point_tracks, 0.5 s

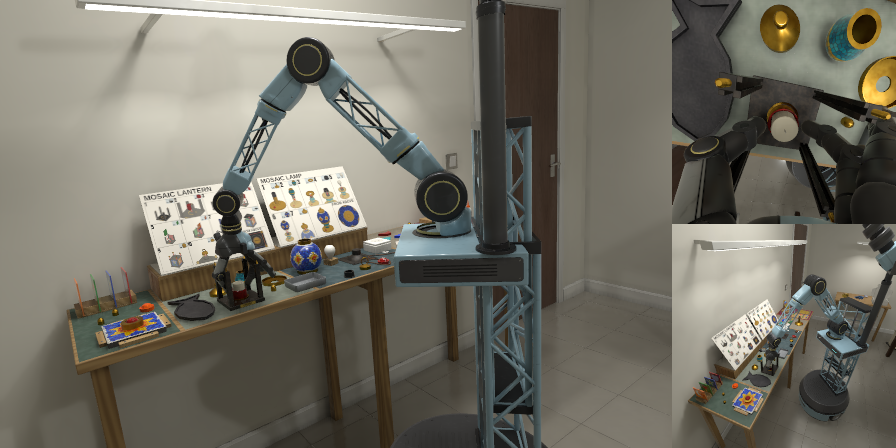R -313 189 1423, 3 94 34, 72 -26 64, 48, tips 0 -37 176, 30 112 167, 0 34 178, -30 112 167. Base. Camera 502, -9 -98 -20
0: (233.3, 247.3, 1.382)
1: (228.1, 285.6, 1.401)
2: (246.4, 278.4, 1.444)
3: (0.000, -0.037, 0.176)
4: (0.030, 0.112, 0.167)
5: (0.000, 0.034, 0.178)
6: (-0.030, 0.112, 0.167)
base: (0.000, 0.000, 0.000)

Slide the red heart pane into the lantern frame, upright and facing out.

0: (231.9, 238.6, 1.377)
1: (226.8, 277.1, 1.395)
2: (245.0, 270.2, 1.439)
4: (0.030, 0.124, 0.157)
6: (-0.030, 0.124, 0.157)
